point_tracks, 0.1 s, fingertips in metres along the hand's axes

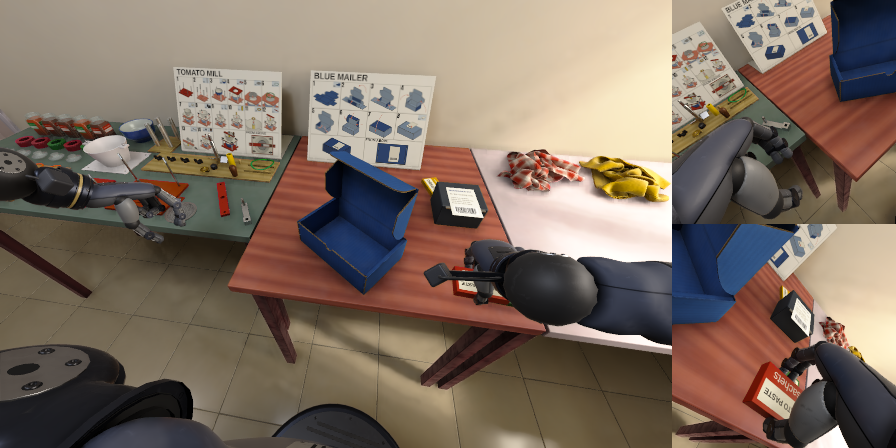R 264 109 465, 21 64 74, 21 -77 61, 50, tips 15 13 124, 24 78 125, 7 78 125, -10 41 59, -21 40 53. L -349 9 513, 28 75 60, -42 66 -62, 35, tips 15 -22 124, 23 -71 125, 6 -72 125, -10 -40 66, -21 -39 59. Base. Camera 523, 0 -69 -73
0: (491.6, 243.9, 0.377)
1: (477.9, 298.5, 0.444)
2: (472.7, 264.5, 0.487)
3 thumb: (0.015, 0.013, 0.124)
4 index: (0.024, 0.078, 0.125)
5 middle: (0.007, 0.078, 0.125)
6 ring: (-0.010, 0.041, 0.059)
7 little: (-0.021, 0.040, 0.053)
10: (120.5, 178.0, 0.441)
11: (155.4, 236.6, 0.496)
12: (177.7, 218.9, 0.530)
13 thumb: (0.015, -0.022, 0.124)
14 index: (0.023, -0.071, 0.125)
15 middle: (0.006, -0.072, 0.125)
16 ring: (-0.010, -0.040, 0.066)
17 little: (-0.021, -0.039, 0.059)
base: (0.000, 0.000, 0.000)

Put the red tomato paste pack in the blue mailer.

0: (460.1, 245.9, 0.368)
1: (449.5, 297.8, 0.439)
2: (450.3, 270.6, 0.472)
3 thumb: (0.016, 0.019, 0.124)
4 index: (0.024, 0.076, 0.125)
5 middle: (0.006, 0.075, 0.124)
10: (120.4, 178.0, 0.441)
11: (155.4, 236.7, 0.496)
12: (177.7, 219.0, 0.530)
13 thumb: (0.015, -0.021, 0.124)
15 middle: (0.006, -0.071, 0.125)
17 little: (-0.020, -0.038, 0.059)
